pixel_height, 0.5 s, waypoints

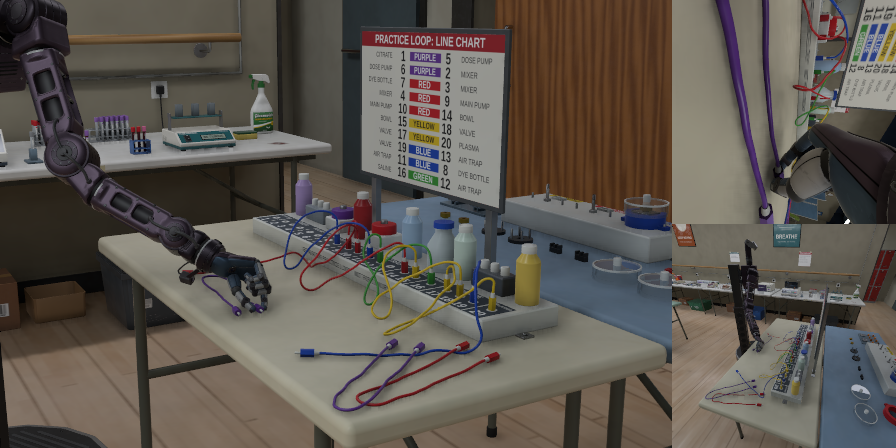R -144 516 1581, 37 65 -67, 91 -10 41, 3, tips 10 28 105, 13 49 106, 6 37 62, -8 34 56, -18 33 50. Base. Camera 526, 0 22 97, 100 0 0

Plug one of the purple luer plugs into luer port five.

R257305009500500500497t504519492i503481491m500500496r500500496l500500498 B500500500
